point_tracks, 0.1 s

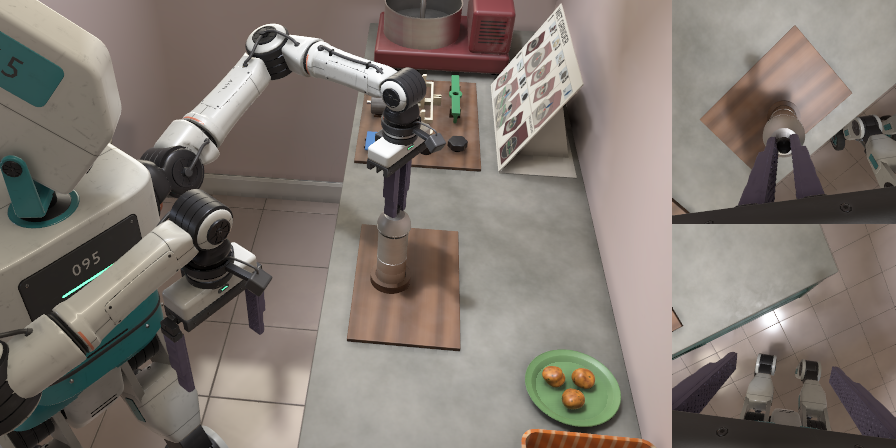R -167 188 1080, 0 75 66, -65 50 -57, 128. L 114 -34 1416, 0 75 66, -65 50 -57, 18. Base. Camera 1122, 0 -75 -66
0: (212.6, 295.2, 1.001)
1: (257.4, 322.0, 1.122)
2: (182.8, 382.5, 1.038)
10: (397.7, 154.9, 1.336)
11: (388.2, 210.2, 1.405)
12: (400.1, 200.6, 1.427)
base: (0.000, 0.000, 0.000)

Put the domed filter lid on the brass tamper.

0: (212.6, 295.2, 1.001)
1: (257.4, 322.0, 1.122)
2: (182.7, 382.5, 1.038)
10: (397.8, 155.6, 1.338)
11: (389.8, 209.6, 1.409)
12: (398.8, 202.3, 1.426)
